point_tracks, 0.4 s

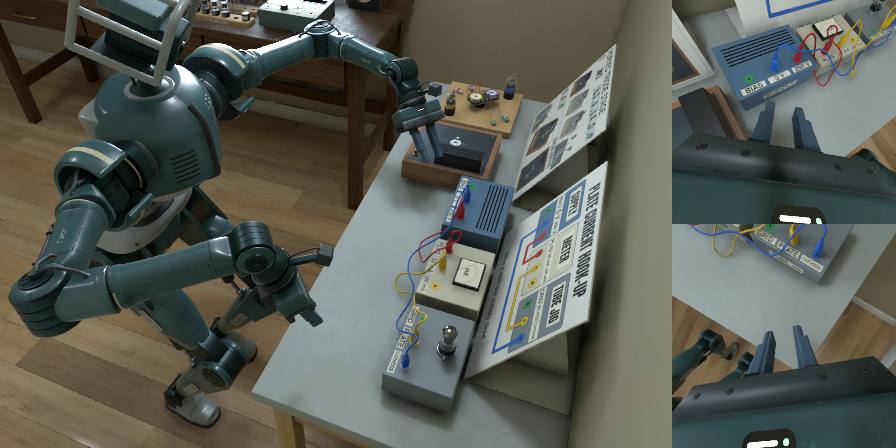R -42 152 987, 39 57 73, 34 64 -68, 26. L 227 -164 1347, 34 94 2, -89 33 -31, 26. Base. Camera 964, -2 -72 -69
0: (279.1, 276.3, 0.899)
1: (306.8, 301.1, 1.002)
2: (315.0, 320.8, 0.971)
10: (413.4, 106.2, 1.344)
11: (422.5, 156.9, 1.340)
12: (438.7, 151.2, 1.354)
base: (0.000, 0.000, 0.000)

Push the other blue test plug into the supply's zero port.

0: (279.1, 276.2, 0.900)
1: (306.8, 301.1, 1.002)
2: (315.1, 320.8, 0.971)
10: (403.5, 81.6, 1.326)
11: (404.2, 134.3, 1.356)
12: (420.7, 129.4, 1.369)
